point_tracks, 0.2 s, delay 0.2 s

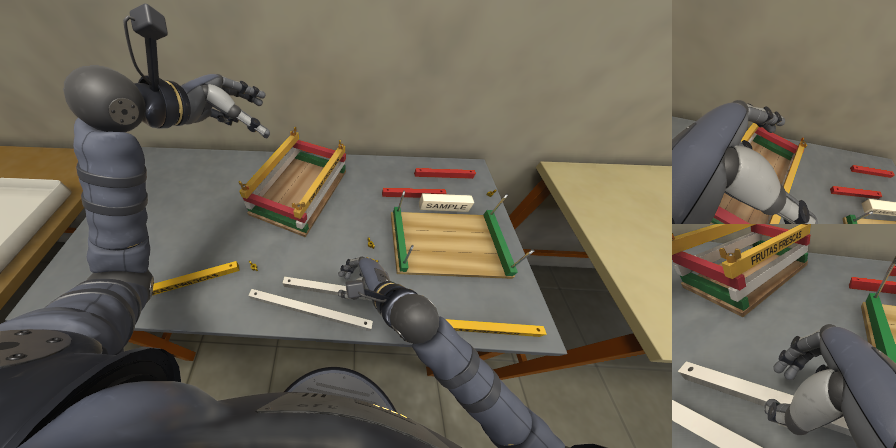R 19 138 597, -55 41 72, 16 -80 58, 30, tips 15 24 124, 23 69 125, 6 69 125, -10 40 66, -21 39 59. L -141 -206 476, 78 18 59, 25 79 -56, 96, tips 15 12 123, 23 -106 124, 6 -106 125, -10 -40 67, -22 -39 60. Base. Camera 625, 0 -59 -81
0: (377.8, 267.2, 0.510)
1: (341.5, 292.4, 0.582)
2: (344.5, 272.3, 0.611)
3: (0.015, 0.024, 0.124)
4: (0.023, 0.069, 0.125)
5: (0.006, 0.069, 0.125)
6: (-0.010, 0.040, 0.066)
7: (-0.021, 0.039, 0.059)
10: (186.1, 79.2, 0.404)
11: (262.0, 130.4, 0.443)
12: (256.7, 96.2, 0.508)
13: (0.015, 0.012, 0.123)
14: (0.023, -0.106, 0.124)
15: (0.006, -0.106, 0.125)
16: (-0.010, -0.040, 0.067)
17: (-0.022, -0.039, 0.060)
base: (0.000, 0.000, 0.000)

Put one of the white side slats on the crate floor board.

0: (375.2, 272.1, 0.533)
1: (340.6, 295.7, 0.606)
2: (343.6, 276.2, 0.634)
7: (-0.022, 0.039, 0.059)
10: (186.0, 79.1, 0.404)
11: (261.9, 130.4, 0.443)
12: (256.6, 96.2, 0.508)
15: (0.005, -0.106, 0.125)
16: (-0.010, -0.041, 0.066)
17: (-0.021, -0.040, 0.061)
